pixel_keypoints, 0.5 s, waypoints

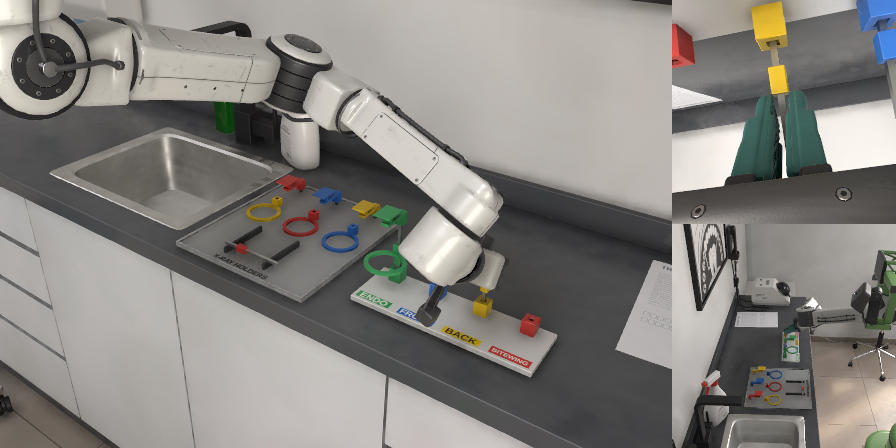R 228 72 994, 47 19 86, -81 -30 50, 11. Base. Camera 647, 1 -87 -50

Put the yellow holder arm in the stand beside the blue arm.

R625561507654581509642575503 B500500500
